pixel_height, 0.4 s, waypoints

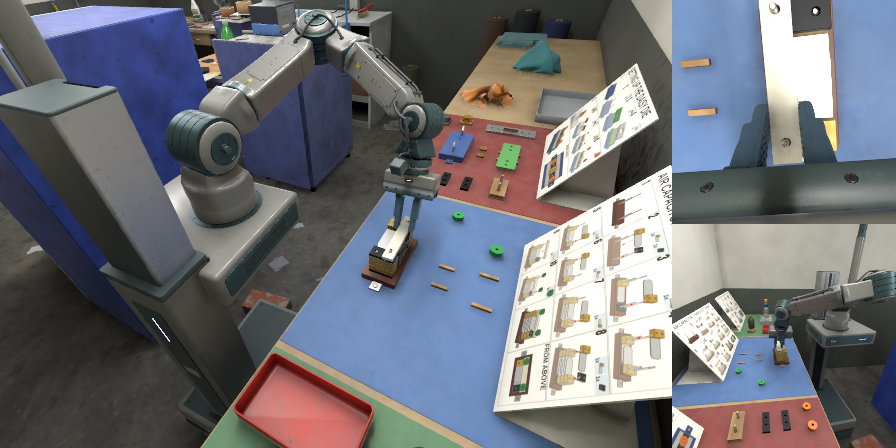R 129 493 556, -13 94 -32, -87 5 49, 23. Base. Camera 588, -4 66 75, 100 5 0

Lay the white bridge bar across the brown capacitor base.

R404225088499500506488 B500500500
